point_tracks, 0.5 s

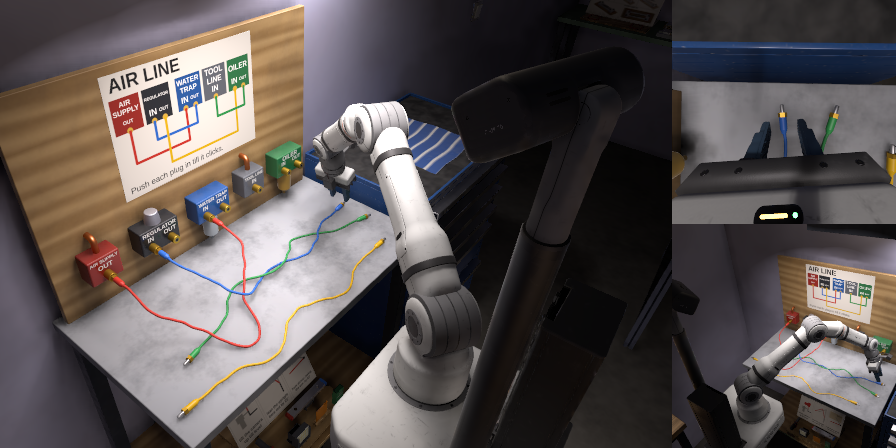R 12 -89 1618, 14 57 81, 85 35 -39, 38. Base. Camera 975, 5 -79 -61
0: (333.3, 167.8, 1.521)
1: (330.8, 190.6, 1.630)
2: (347.0, 196.7, 1.607)
base: (0.000, 0.000, 0.000)

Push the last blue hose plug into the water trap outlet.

0: (332.5, 172.4, 1.532)
1: (330.1, 194.8, 1.641)
2: (346.1, 201.0, 1.618)
